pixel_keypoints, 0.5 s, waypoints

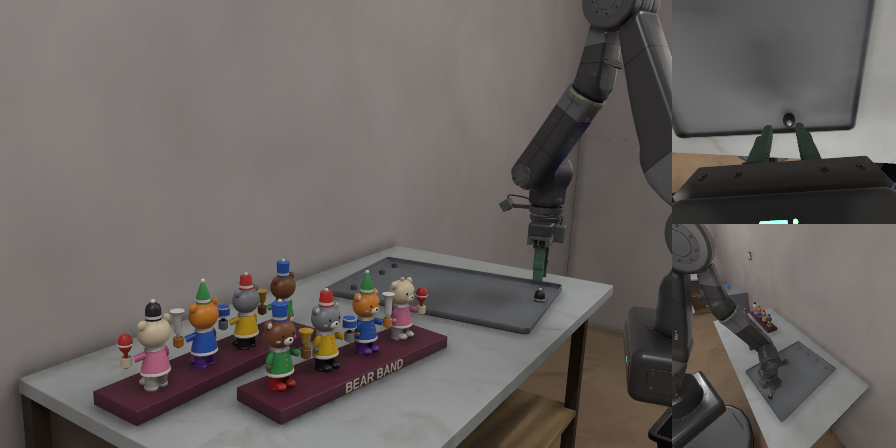R 449 109 1409, -3 98 20, 47 -16 87, 33. Base. Camera 458, 2 -98 -21

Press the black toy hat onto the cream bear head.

R708500506701582507705574506 B500500500
